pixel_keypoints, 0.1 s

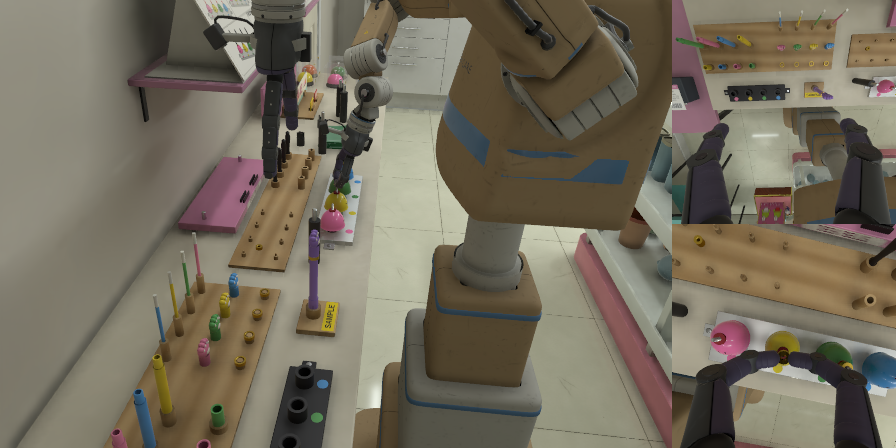R -1 -96 1288, -35 81 47, -7 -52 85, 8, tips 0 -13 130, 0 12 131. L -68 -104 684, -3 85 52, 10 -51 85, 126, tips 0 75 146, 0 -74 147. Base. Camera 677, 3 -85 -52

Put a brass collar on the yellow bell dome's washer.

R517377504499446506498440501t500504497i500494496 L443230500 B500500500
